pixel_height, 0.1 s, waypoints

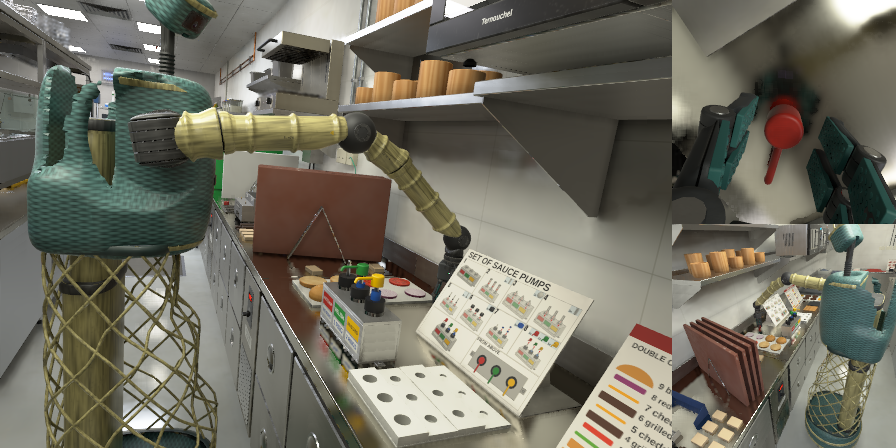R 421 496 1371, 0 100 1, -91 0 41, 54. Base. Camera 544, 2 19 98, 99 -11 0

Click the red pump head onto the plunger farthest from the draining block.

R444311022500500500500 B500500500
